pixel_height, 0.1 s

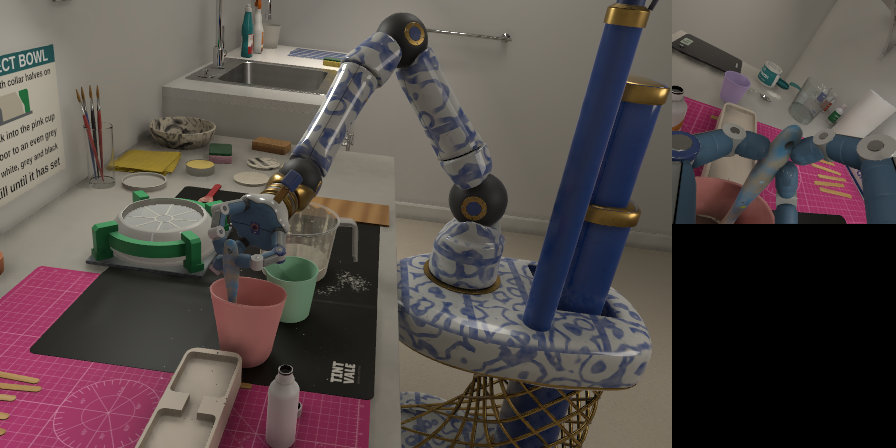R -113 370 666, -34 14 -93, -94 -4 34, 15, tips 0 -20 130, 11 8 130, -10 8 130. Base. Camera 549, 4 41 91, 99 -10 0

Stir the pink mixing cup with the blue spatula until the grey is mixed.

R222263174514500491486t500512495i497488494m503488493 B500500500
